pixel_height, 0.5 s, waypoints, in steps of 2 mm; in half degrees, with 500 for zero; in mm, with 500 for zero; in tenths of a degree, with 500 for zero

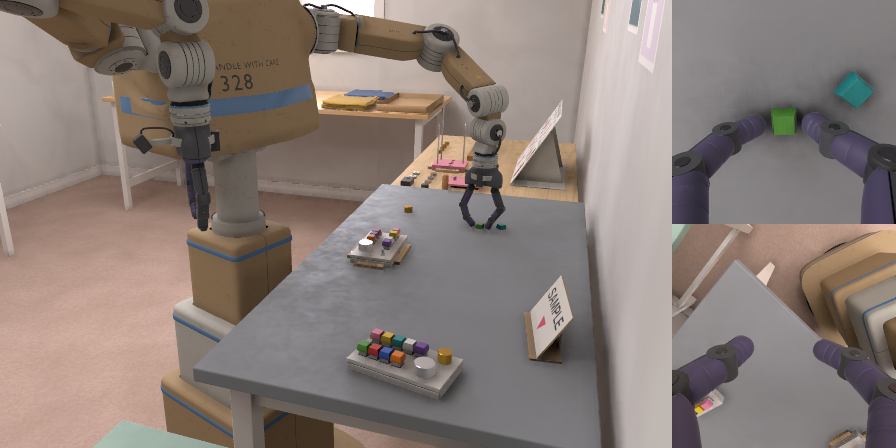R -220 316 916, 0 100 0, -38 0 93, 42, tips 0 -30 146, 0 29 146. L 363 522 1447, 0 100 0, 86 0 -51, 25, tips 0 21 146, 0 -20 146. Base. Camera 1378, 0 34 94, 100 1 0

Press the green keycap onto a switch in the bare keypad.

R198214531500500500499t500500500i500500500 L479222427500499500489t500493500i500506500 B500500500
